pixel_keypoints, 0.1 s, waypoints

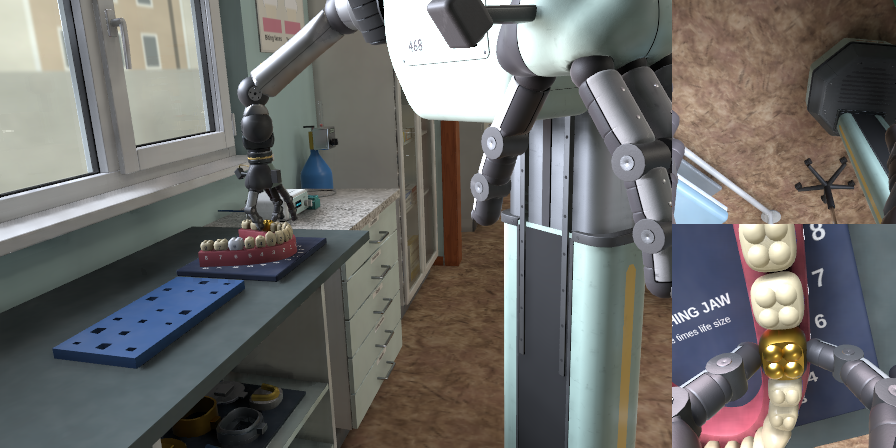R -171 -6 1427, 7 97 25, 60 -24 76, 24, tips 0 -22 144, 23 78 145, 0 20 146, -23 77 145. L 137 0 335, 7 97 24, -43 -19 88, 126, tips 0 76 145, 23 -74 147, 0 -74 147, -23 -74 147. Base. Camera 403, -7 -97 -24

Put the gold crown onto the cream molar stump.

R425424500423499498437492502t500498500i500500500m500502500r500500500 L741171499 B500500501
